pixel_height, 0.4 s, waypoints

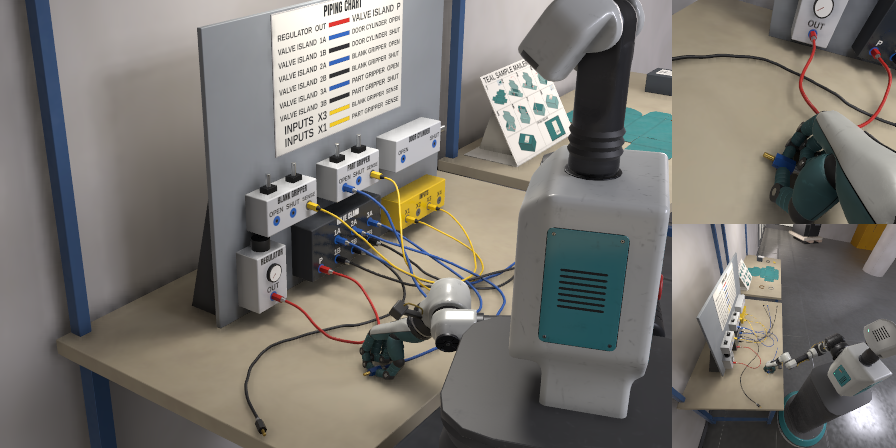R 68 968 1484, -29 93 -21, -60 0 80, 0, tips 18 35 105, 19 57 107, 7 44 65, -10 40 58, -21 40 53. Base. Camera 963, 0 40 92, 100 1 0

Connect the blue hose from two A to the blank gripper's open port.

R373362022500500500499t502518490i504483489m500502496r500501498l500502498 B500500500
